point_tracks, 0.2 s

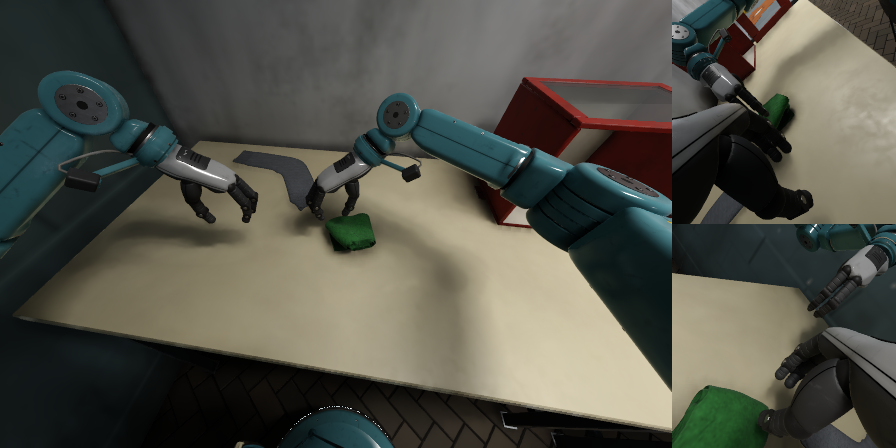R -6 -26 494, -8 67 74, -98 10 -20, 39, tips 15 20 124, 21 74 125, 4 74 125. L -205 -15 425, -3 66 75, -99 8 -11, 48, tips 16 -15 124, 21 -78 125, 4 -78 125. Base. Head 0 49. Camera 1244, 0 -66 -75
0: (337.2, 164.3, 0.405)
1: (345.3, 210.1, 0.500)
2: (319.2, 212.5, 0.488)
3: (0.015, 0.020, 0.124)
4: (0.021, 0.074, 0.125)
5: (0.004, 0.074, 0.125)
10: (200.7, 159.9, 0.335)
11: (208.2, 216.4, 0.422)
12: (245.8, 213.7, 0.429)
13: (0.016, -0.015, 0.124)
14: (0.021, -0.078, 0.125)
15: (0.004, -0.078, 0.125)
base: (0.000, 0.000, 0.000)
head: (0.000, 0.851)

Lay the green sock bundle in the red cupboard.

0: (360.4, 167.0, 0.418)
1: (367.1, 212.4, 0.515)
2: (329.1, 212.6, 0.496)
3: (0.015, 0.002, 0.124)
4: (0.021, 0.091, 0.125)
5: (0.004, 0.091, 0.125)
10: (201.0, 159.7, 0.335)
11: (208.4, 216.3, 0.421)
12: (245.9, 213.5, 0.429)
13: (0.015, -0.014, 0.124)
15: (0.004, -0.077, 0.126)
